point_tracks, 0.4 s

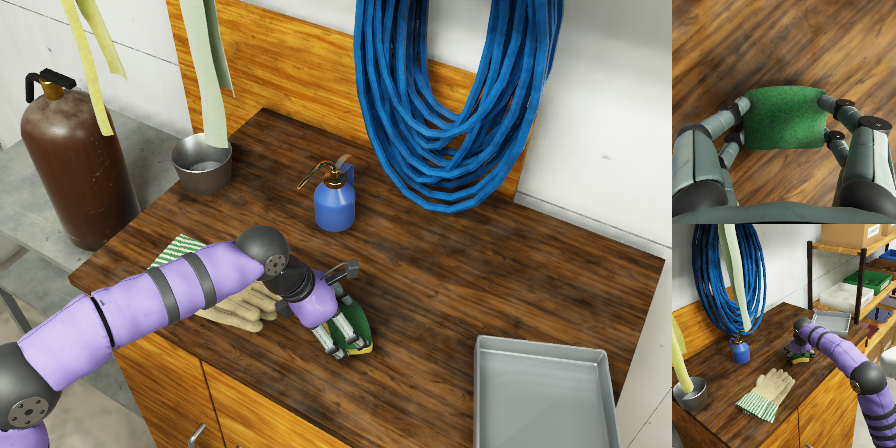R 14 167 1056, 46 51 73, 28 69 -66, 72, tips 19 -44 147, 18 44 146, -18 43 147, -18 -43 147. Camera 2119, -1 -69 -72
0: (307.8, 293.1, 0.969)
1: (335.9, 302.8, 1.087)
2: (352.0, 347.1, 1.026)
3: (0.019, -0.044, 0.147)
4: (0.018, 0.044, 0.146)
5: (-0.018, 0.043, 0.147)
6: (-0.018, -0.043, 0.147)

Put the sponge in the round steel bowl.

0: (334.8, 280.6, 0.987)
1: (359.5, 292.7, 1.104)
2: (376.0, 333.8, 1.045)
3: (0.018, -0.042, 0.147)
4: (0.018, 0.043, 0.147)
5: (-0.018, 0.037, 0.147)
6: (-0.018, -0.038, 0.146)
